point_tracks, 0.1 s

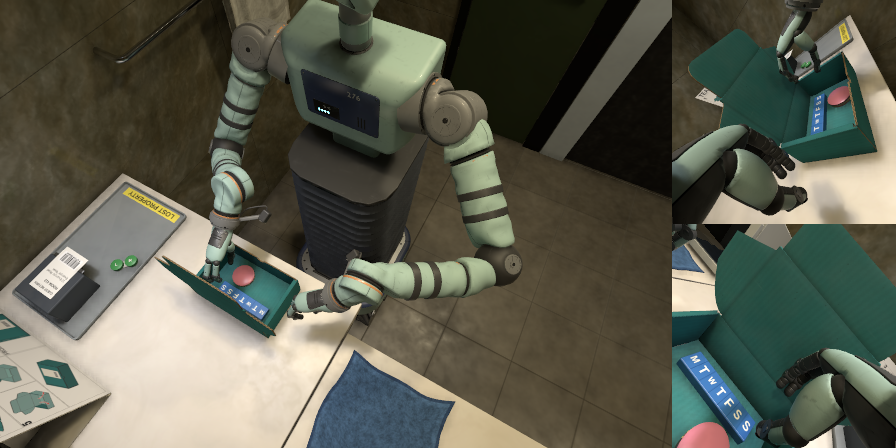R -260 106 904, -7 64 76, -40 68 -61, 39, tips 13 13 105, 18 65 105, 4 65 105. L -60 188 842, -8 50 86, 99 -8 14, 20, tips 13 -23 105, 18 -55 106, 3 -56 105. Base. Camera 1757, -2 -49 -87
0: (214.2, 236.6, 0.812)
1: (230.3, 259.1, 0.922)
2: (215.5, 278.2, 0.886)
3: (0.013, 0.013, 0.105)
4: (0.018, 0.065, 0.105)
5: (0.004, 0.065, 0.105)
10: (308.3, 290.7, 0.738)
11: (316.3, 309.1, 0.845)
12: (297.8, 311.1, 0.839)
13: (0.013, -0.023, 0.105)
14: (0.018, -0.055, 0.106)
15: (0.003, -0.056, 0.105)
base: (0.000, 0.000, 0.000)

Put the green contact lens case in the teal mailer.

0: (195.3, 222.8, 0.827)
1: (213.5, 244.6, 0.939)
2: (201.3, 264.6, 0.903)
5: (0.004, 0.066, 0.105)
10: (307.6, 290.3, 0.739)
11: (315.8, 308.8, 0.845)
12: (297.3, 310.8, 0.839)
15: (0.003, -0.056, 0.106)
